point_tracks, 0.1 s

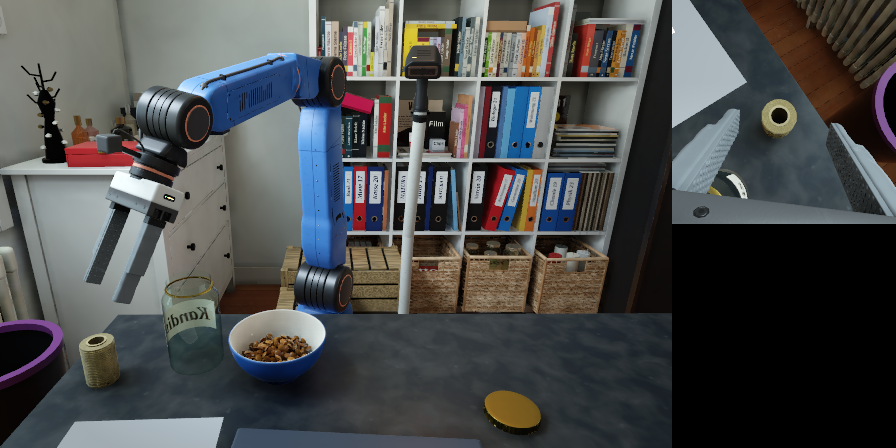R -340 91 656, -34 94 -9, -77 -21 60, 85. Camera 446, 0 -95 -32
0: (137.9, 208.7, 0.667)
1: (124.4, 294.6, 0.624)
2: (92.5, 273.6, 0.688)

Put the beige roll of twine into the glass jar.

0: (137.7, 210.0, 0.667)
1: (122.1, 294.7, 0.628)
2: (93.8, 276.0, 0.684)
